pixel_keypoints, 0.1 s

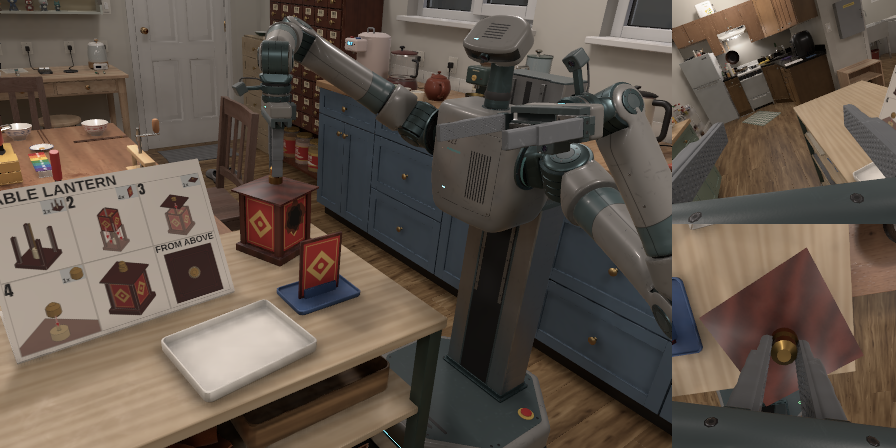R -145 -132 1263, -5 91 42, -29 -41 86, 27. L 188 -119 708, -91 20 -37, -41 -22 89, 128. Base. Camera 626, 4 -91 -42

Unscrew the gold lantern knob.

R439344499445420508433415491 L705349500605362500676373500 B500500500
